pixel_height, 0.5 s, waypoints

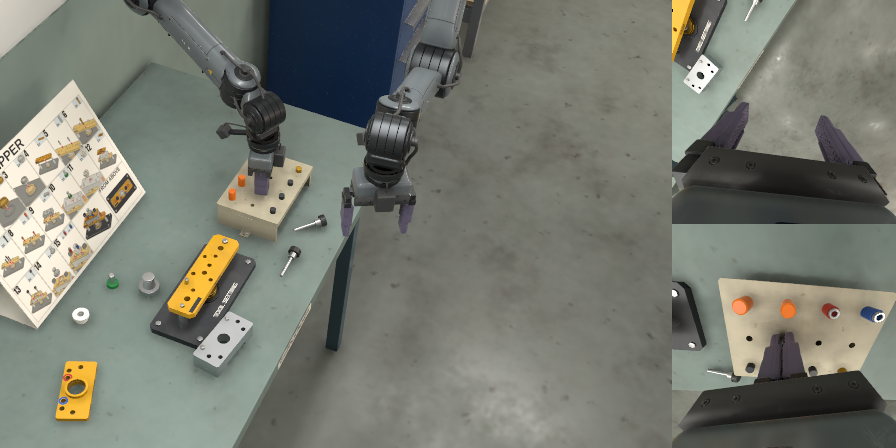R -44 1389 1450, 0 100 0, 11 0 99, 7. L 168 1168 1139, 0 100 0, 99 0 15, 94. Base. Camera 1461, 6 72 70, 100 -8 0

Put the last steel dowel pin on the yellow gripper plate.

R251183122500500500494 L373224293 B500500500
